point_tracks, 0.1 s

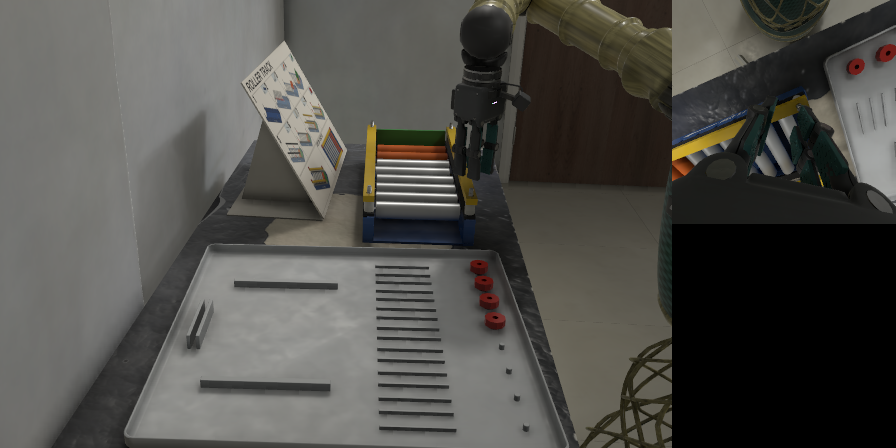R 245 -106 1295, -1 90 43, -69 30 -66, 30. Base. Camera 1335, 1 -91 -41
0: (479.1, 97.2, 1.244)
1: (480.6, 159.9, 1.311)
2: (464.8, 166.9, 1.279)
base: (0.000, 0.000, 0.000)

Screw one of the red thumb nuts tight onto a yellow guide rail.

0: (483.3, 106.4, 1.199)
1: (481.3, 170.5, 1.269)
2: (471.5, 179.3, 1.229)
